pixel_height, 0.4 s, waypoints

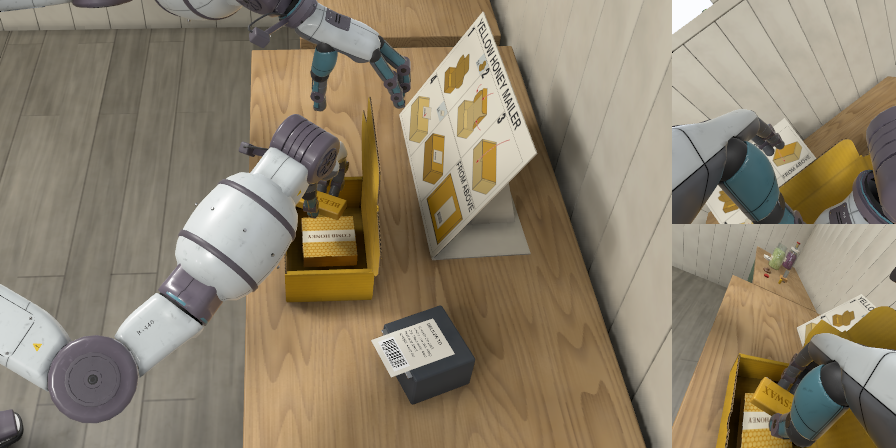R -7 1063 1036, 0 100 0, 38 0 92, 35, tips 22 29 153, 29 84 155, 5 84 154. L 54 850 1056, 17 98 0, -98 17 7, 109, tips 22 7 153, 30 -123 155, 6 -123 155. Base. Camera 1197, 1 74 68, 100 -2 0

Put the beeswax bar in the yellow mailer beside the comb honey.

R319197134500500500485t501516497i500489497m501495498 L371096347499486499499t500500500m500500500 B500500500
